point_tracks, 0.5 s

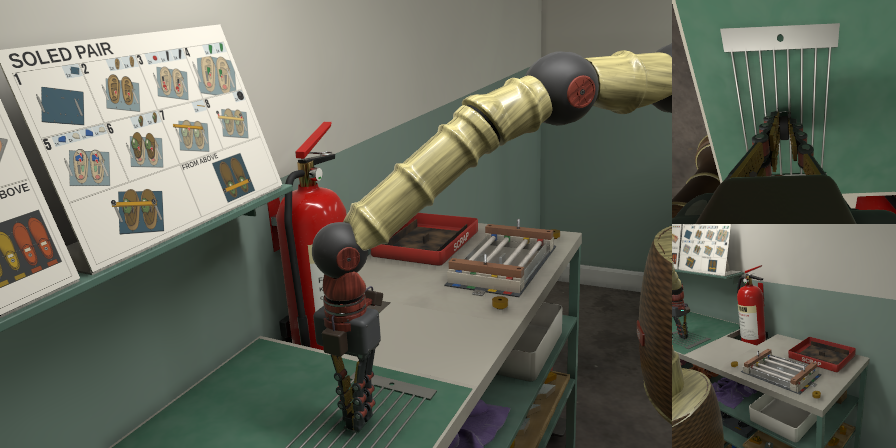R 30 300 1040, 9 94 32, -85 -10 52, 13. Base. Camera 645, -9 -94 -32
0: (347.8, 344.0, 1.001)
1: (363.1, 412.8, 1.031)
2: (345.1, 407.6, 1.048)
base: (0.000, 0.000, 0.000)

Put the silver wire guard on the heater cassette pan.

0: (347.3, 333.9, 0.997)
1: (359.0, 402.2, 1.030)
2: (348.2, 399.2, 1.041)
